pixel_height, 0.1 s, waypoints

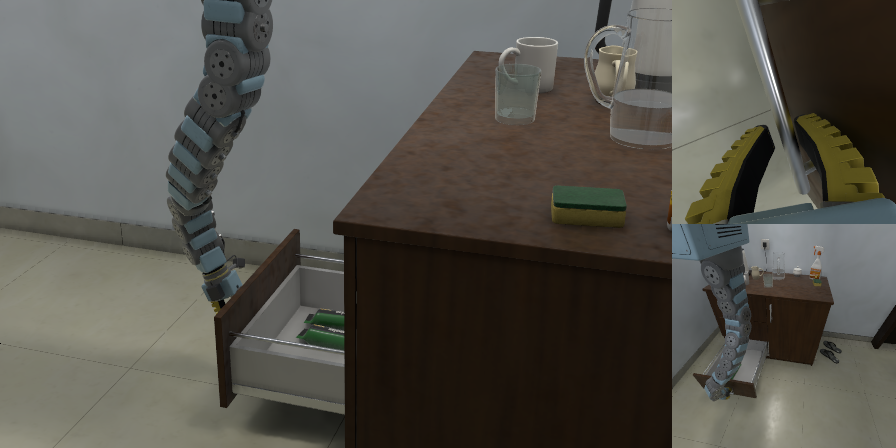R -245 1169 2011, 38 91 -13, 87 -40 -29, 25. Base. Camera 1233, 0 41 91, 100 1 0

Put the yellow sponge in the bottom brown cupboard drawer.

R236315086500501500499
